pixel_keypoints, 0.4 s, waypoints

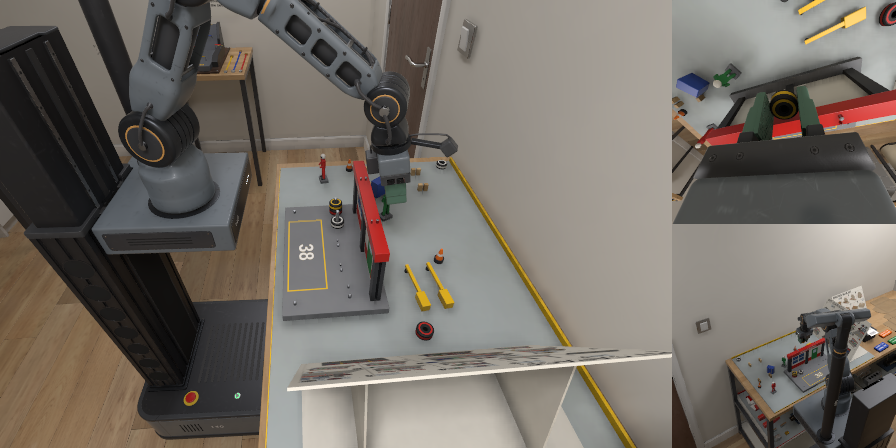R 118 -66 693, 18 73 65, -2 67 -74, 32. Base. Camera 609, 1 -74 -67

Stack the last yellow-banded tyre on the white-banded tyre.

R502351549511425528512433563 B500500500
